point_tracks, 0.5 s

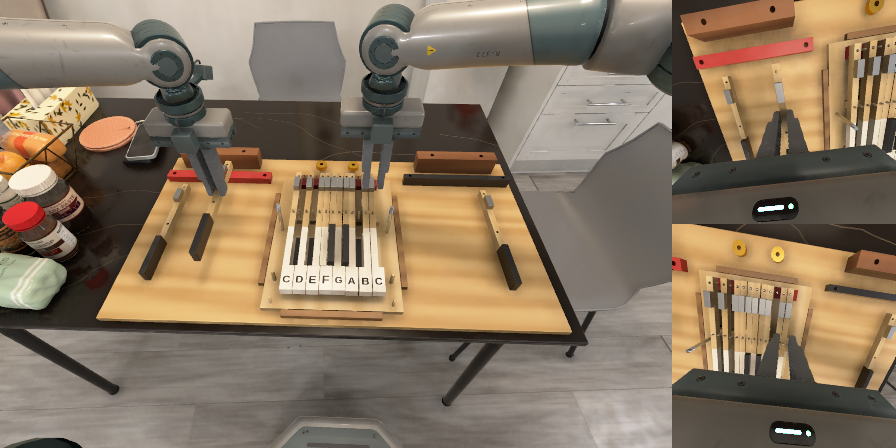R 74 -85 635, 1 62 78, 100 2 -3, 16. L -239 -72 646, 0 62 78, 100 2 -2, 11. Base. Head 2 51. Camera 565, 0 -62 -78
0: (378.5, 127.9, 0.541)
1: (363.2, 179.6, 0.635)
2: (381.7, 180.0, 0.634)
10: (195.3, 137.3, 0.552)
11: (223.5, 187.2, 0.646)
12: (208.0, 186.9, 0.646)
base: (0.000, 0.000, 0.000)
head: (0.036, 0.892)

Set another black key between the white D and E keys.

0: (461.2, 123.0, 0.520)
1: (432.7, 177.5, 0.614)
2: (451.9, 177.8, 0.613)
10: (269.4, 112.7, 0.524)
11: (284.7, 168.7, 0.617)
12: (274.1, 168.5, 0.618)
